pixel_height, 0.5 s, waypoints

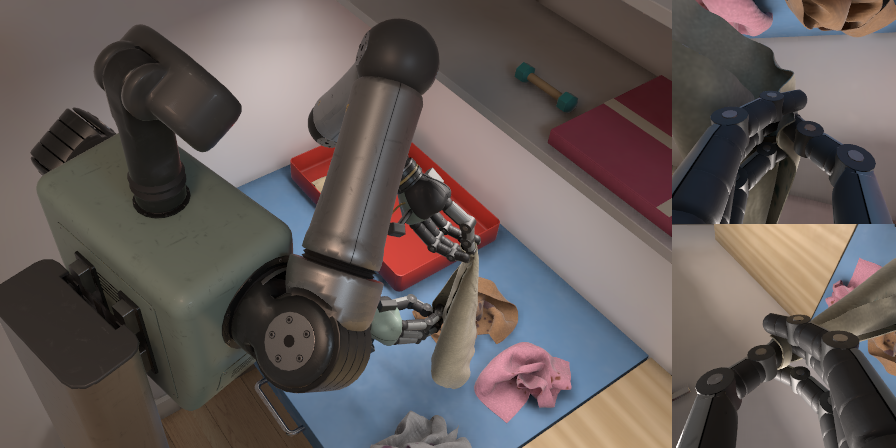R 219 951 848, 66 64 -38, -56 77 31, 0, tips 0 -4 144, 23 -6 143, 0 10 150, -23 -6 143. L 194 1196 887, 92 28 27, -27 -5 96, 0, tips 0 7 144, 23 8 143, 0 -8 149, -23 5 144. Base. Camera 1349, 0 73 69, 100 -1 0

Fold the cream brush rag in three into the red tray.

R465245401500472498501t500513494i500499499m500483493r500500500 L413289180526506513500t500486493i500500500m500515494r500502500 B500500500
